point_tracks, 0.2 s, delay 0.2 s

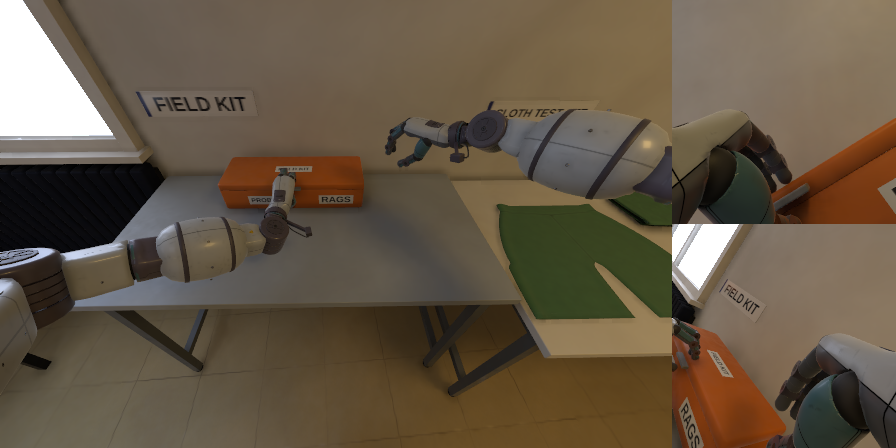R 186 -210 739, -36 36 86, -61 -79 7, 30, tips 21 33 154, 30 83 155, 6 83 155. L -159 -127 861, -1 -21 98, 1 98 21, 37, tips 21 -29 153, 30 -87 155, 5 -86 153. Base. Head 0 45. Camera 1446, 0 -71 -71
0: (422.2, 127.1, 0.635)
1: (401.1, 160.7, 0.737)
2: (390.9, 148.2, 0.741)
3: (0.021, 0.033, 0.154)
4: (0.030, 0.083, 0.155)
5: (0.006, 0.083, 0.155)
10: (283.8, 189.9, 0.744)
11: (290.8, 195.4, 0.867)
12: (290.1, 179.4, 0.856)
13: (0.021, -0.029, 0.153)
14: (0.030, -0.087, 0.155)
15: (0.005, -0.086, 0.153)
base: (0.000, 0.000, 0.000)
head: (0.001, 0.786)

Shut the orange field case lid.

0: (424.2, 131.5, 0.624)
1: (403.0, 165.1, 0.728)
2: (391.7, 150.3, 0.731)
3: (0.021, 0.030, 0.154)
4: (0.030, 0.086, 0.155)
5: (0.006, 0.086, 0.155)
10: (282.5, 193.6, 0.730)
11: (290.0, 199.8, 0.854)
12: (289.1, 181.5, 0.841)
13: (0.021, -0.026, 0.153)
14: (0.030, -0.090, 0.155)
15: (0.006, -0.091, 0.155)
